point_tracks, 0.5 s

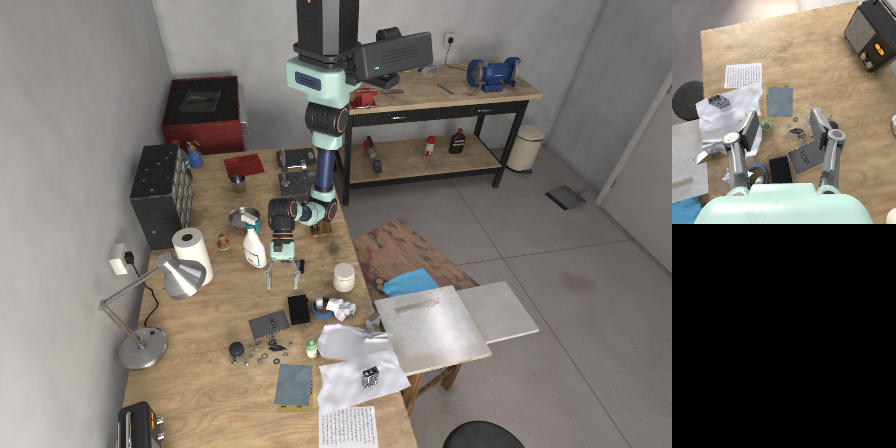R -163 187 1240, 0 100 -4, -100 0 -2, 66. Base. Camera 1334, 1 -74 -68
0: (281.8, 244.9, 1.245)
1: (295.8, 284.2, 1.241)
2: (267.4, 284.3, 1.239)
base: (0.000, 0.000, 0.000)

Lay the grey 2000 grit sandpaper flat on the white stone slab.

0: (281.7, 244.7, 1.245)
1: (295.8, 284.1, 1.242)
2: (267.4, 284.2, 1.240)
base: (0.067, -0.047, 0.106)
